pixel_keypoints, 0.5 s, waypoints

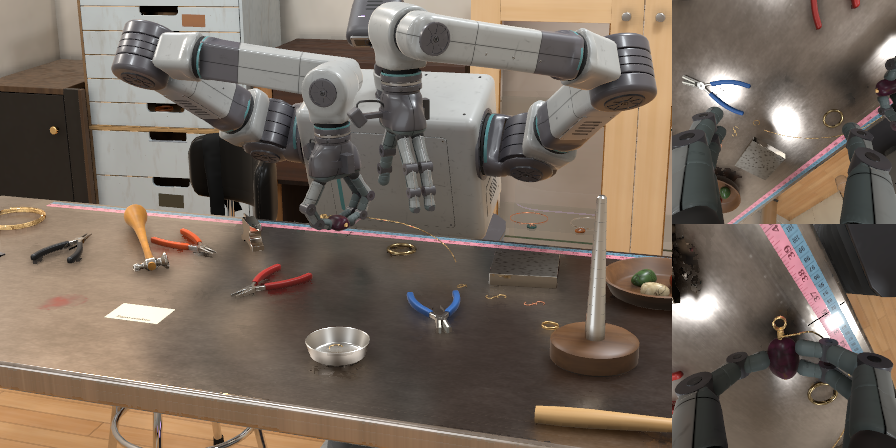R 3 4 1860, 6 94 33, 80 -24 55, 24, tips 0 -22 129, 12 18 131, -12 19 130. L 98 -53 1663, 3 95 31, -33 -29 90, 126, tips 0 75 145, 12 -74 147, -12 -74 147. Camera 617, -3 -95 -31

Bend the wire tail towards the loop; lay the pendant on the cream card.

R487358484483466488499462480t500512495i500490496m500489496 L545336499529435499565473499
